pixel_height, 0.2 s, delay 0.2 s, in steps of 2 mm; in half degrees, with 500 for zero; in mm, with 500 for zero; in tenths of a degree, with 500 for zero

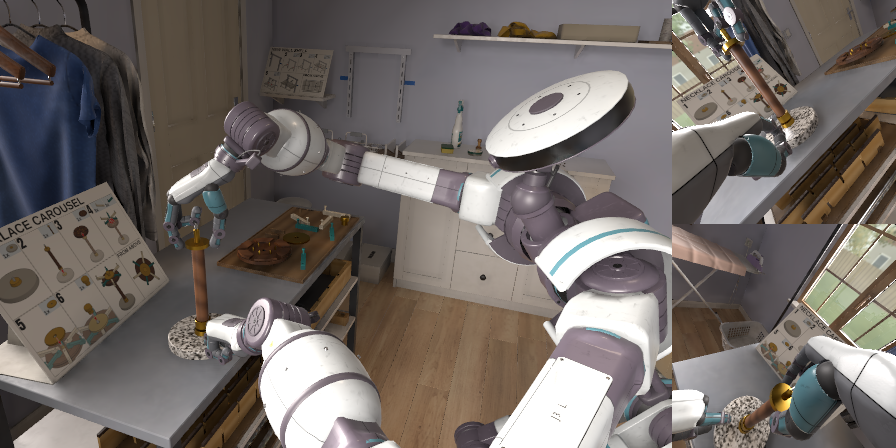R -267 410 906, -1 100 0, -98 -1 -20, 30, tips 22 23 153, 22 91 155, 9 55 87. L -196 638 798, -20 97 16, 76 26 -60, 0, tips 45 -96 117, 40 -136 150, 7 -49 81. Base. Camera 1469, 1 37 93, 100 -4 0

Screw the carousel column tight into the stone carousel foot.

R195240529500500500489t475509500i524492500m500500499 L225372409496500496500t500500500i500513504m500500500 B500500500
